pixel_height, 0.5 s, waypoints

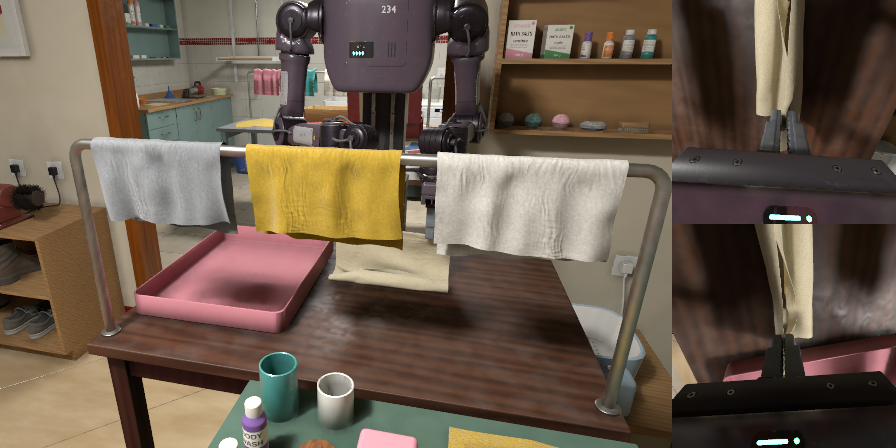R 48 393 1031, -5 99 -16, -23 -17 -96, 2. L 217 394 991, -4 98 -17, 23 17 96, 7. Base. Camera 510, 0 35 94, 100 0 0

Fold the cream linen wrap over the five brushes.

R351234117505500499503 L428241116506500499498
